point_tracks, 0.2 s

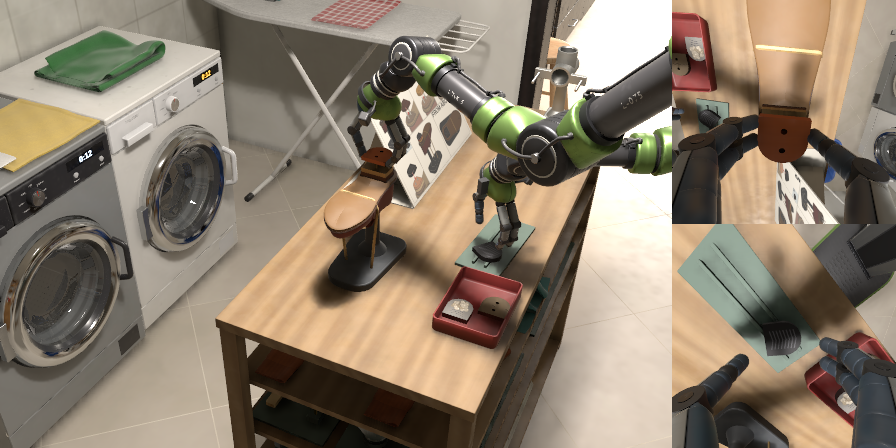R 330 12 1615, 1 82 57, 40 52 -76, 77, tips 0 -48 145, 12 46 147, -12 47 147. L 84 -142 1551, 1 82 57, -87 -28 41, 49, tips 0 33 146, 12 -33 147, -12 -34 147. Base. Camera 1019, -1 -82 -57
0: (497.6, 180.0, 1.547)
1: (478.6, 216.7, 1.652)
2: (504.1, 240.8, 1.579)
3: (0.000, -0.048, 0.145)
4: (0.012, 0.046, 0.147)
5: (-0.012, 0.047, 0.147)
10: (378.0, 99.1, 1.483)
11: (361.3, 149.0, 1.565)
12: (391.8, 157.3, 1.537)
13: (0.000, 0.033, 0.146)
14: (0.012, -0.033, 0.147)
15: (-0.012, -0.034, 0.147)
base: (0.000, 0.000, 0.000)

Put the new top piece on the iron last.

0: (497.6, 180.0, 1.547)
1: (478.5, 216.6, 1.652)
2: (504.1, 240.9, 1.578)
4: (0.012, 0.047, 0.147)
10: (378.0, 100.7, 1.484)
11: (364.5, 151.3, 1.563)
12: (388.5, 157.8, 1.541)
13: (0.000, 0.022, 0.144)
14: (0.012, -0.024, 0.145)
15: (-0.012, -0.025, 0.145)
